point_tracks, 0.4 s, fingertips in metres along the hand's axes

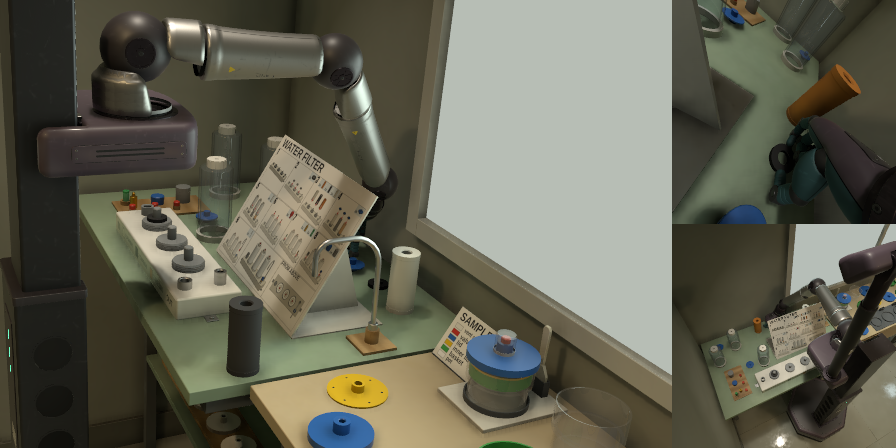R 20 66 1944, -9 93 35, -37 -36 86, 23, tips 16 20 106, 17 73 107, 6 43 70, -10 40 62, -21 39 56. Base. Camera 744, 8 -93 -35
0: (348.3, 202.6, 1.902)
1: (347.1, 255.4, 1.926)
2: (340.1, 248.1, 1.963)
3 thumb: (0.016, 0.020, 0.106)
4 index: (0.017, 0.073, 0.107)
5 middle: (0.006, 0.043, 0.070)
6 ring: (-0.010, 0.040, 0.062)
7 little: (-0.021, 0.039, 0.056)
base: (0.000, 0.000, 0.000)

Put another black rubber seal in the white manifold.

0: (351.3, 180.2, 1.889)
1: (348.8, 232.5, 1.918)
2: (343.9, 228.0, 1.942)
3 thumb: (0.017, 0.024, 0.105)
4 index: (0.017, 0.069, 0.106)
5 middle: (0.006, 0.043, 0.066)
6 ring: (-0.010, 0.040, 0.059)
7 little: (-0.021, 0.040, 0.053)
